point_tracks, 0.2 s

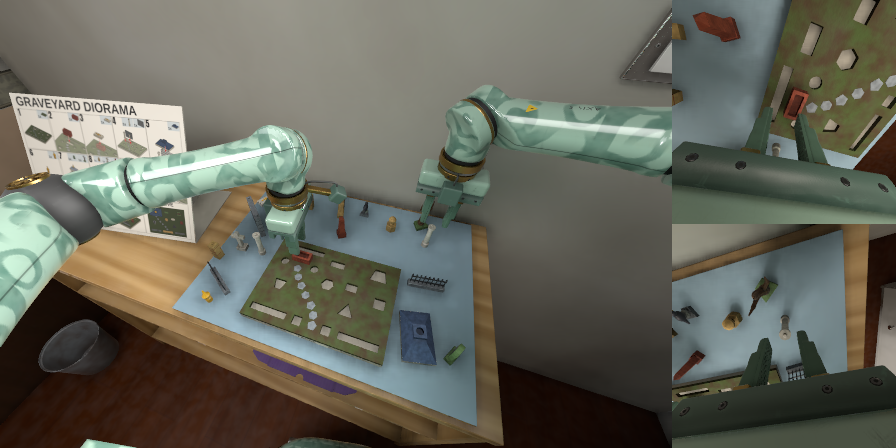R 207 -12 521, -1 67 74, 94 26 -22, 33. L -81 37 523, 0 67 74, -22 72 -65, 29. Base. Camera 1282, 0 -67 -74
0: (455.2, 169.7, 0.431)
1: (421.3, 214.0, 0.526)
2: (447.4, 220.5, 0.515)
10: (288.4, 198.3, 0.433)
11: (292.4, 250.2, 0.506)
12: (300.0, 232.1, 0.539)
base: (0.000, 0.000, 0.000)

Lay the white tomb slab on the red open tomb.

0: (454.8, 169.7, 0.432)
1: (421.1, 214.0, 0.527)
2: (447.2, 220.4, 0.515)
10: (274.1, 174.5, 0.459)
11: (282.8, 229.2, 0.528)
12: (284.9, 209.5, 0.568)
